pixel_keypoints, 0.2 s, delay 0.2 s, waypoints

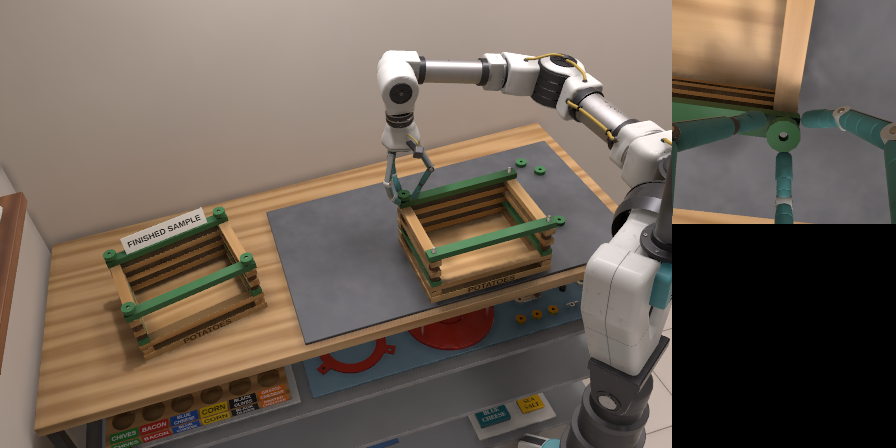R 159 -71 1510, 11 74 66, -99 0 16, 36, tips 0 -25 200, 21 12 200, -21 12 200. Base. Camera 1144, -11 -74 -66

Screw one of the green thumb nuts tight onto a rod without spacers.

R564392500576454500555454500t500502500i499499500m502499500 B500500500
